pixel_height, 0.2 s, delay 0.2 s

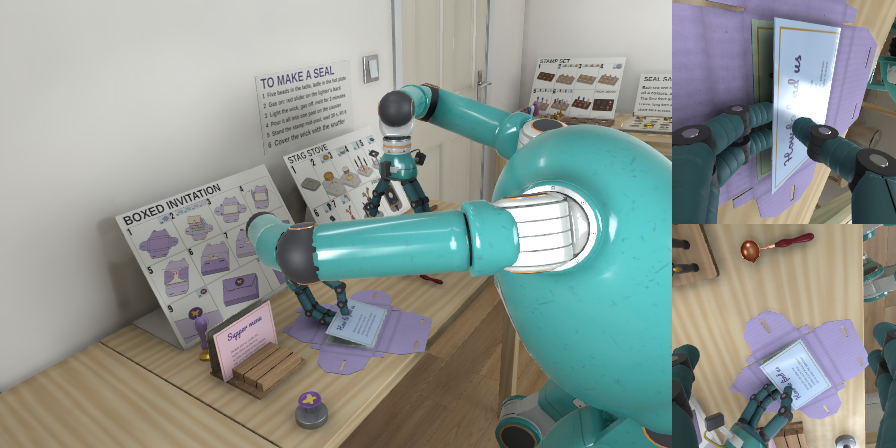R 108 417 1055, -1 100 -1, 69 0 -73, 126, tips 0 -75 146, 12 74 147, -12 74 147. L -37 576 938, 60 77 -21, 73 -64 -23, 12, tips 0 15 145, 12 -14 146, -12 -15 146. Base. Camera 607, -3 37 93, 100 7 0

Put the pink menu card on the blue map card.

R398216190t500500500i500500500m500500500 L323304047500500500502t500501500i500500500m500499500 B500500500
